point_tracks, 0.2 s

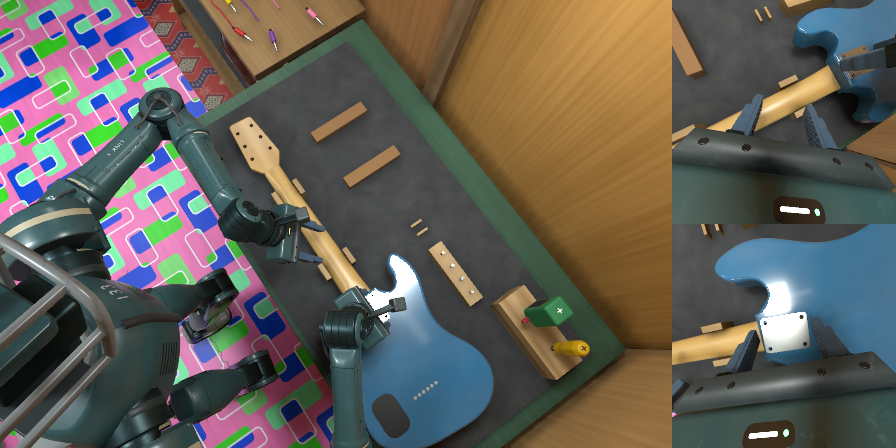R 78 179 1011, 31 2 95, 56 80 -20, 73. L -40 42 1025, 64 23 73, -7 97 -25, 56. Base. Camera 1128, 0 -24 -97
0: (357.1, 318.6, 0.897)
1: (359.6, 290.4, 1.020)
2: (385.2, 327.6, 1.002)
10: (274.6, 230.4, 0.937)
11: (314.6, 260.7, 1.015)
12: (317.6, 225.6, 1.034)
base: (0.000, 0.000, 0.000)

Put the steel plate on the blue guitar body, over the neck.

0: (367.1, 310.0, 0.887)
1: (375.3, 289.0, 1.005)
2: (390.2, 310.4, 0.995)
10: (274.7, 230.3, 0.937)
11: (314.7, 260.7, 1.016)
12: (317.7, 225.5, 1.034)
